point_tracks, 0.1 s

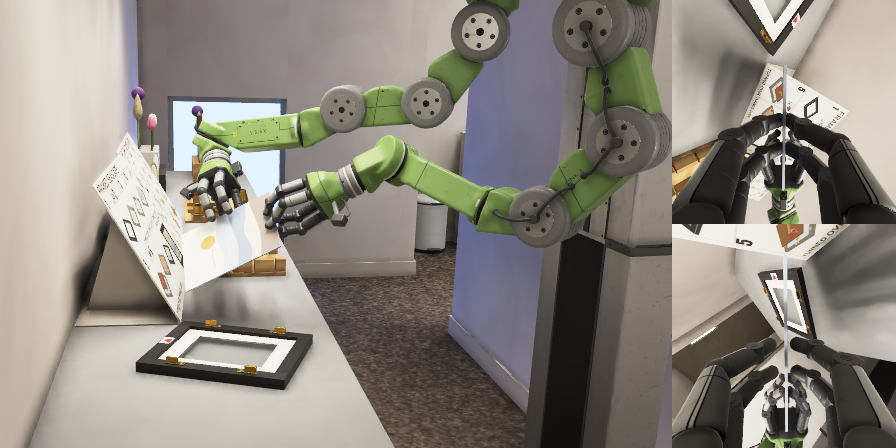R -219 -13 1451, 20 69 -70, 40 59 70, 14, tips 19 -16 146, 18 15 146, -18 15 146, -18 -15 146. L -119 -8 1390, -89 43 15, -40 -60 -69, 0, tips 18 6 146, 18 -6 146, -18 -6 146, -18 6 146. Base. Camera 510, 4 -97 -23
0: (217.7, 176.9, 1.535)
1: (218.5, 211.0, 1.439)
2: (227.4, 221.5, 1.463)
3: (0.019, -0.016, 0.146)
4: (0.018, 0.015, 0.146)
5: (-0.018, 0.015, 0.146)
6: (-0.018, -0.015, 0.146)
10: (328.4, 191.0, 1.372)
11: (269.0, 215.4, 1.383)
12: (274.0, 221.9, 1.397)
13: (0.018, 0.006, 0.146)
14: (0.018, -0.006, 0.146)
15: (-0.018, -0.006, 0.146)
16: (-0.018, 0.006, 0.146)
base: (0.000, 0.000, 0.000)

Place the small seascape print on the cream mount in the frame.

0: (217.6, 177.0, 1.535)
1: (218.0, 210.5, 1.438)
2: (227.7, 222.0, 1.464)
3: (0.019, -0.017, 0.146)
4: (0.018, 0.018, 0.147)
5: (-0.018, 0.018, 0.147)
6: (-0.018, -0.017, 0.146)
10: (328.4, 190.9, 1.372)
11: (269.0, 215.3, 1.383)
12: (273.9, 221.8, 1.397)
13: (0.018, -0.019, 0.131)
14: (0.018, 0.029, 0.123)
15: (-0.018, 0.026, 0.124)
16: (-0.018, -0.028, 0.123)
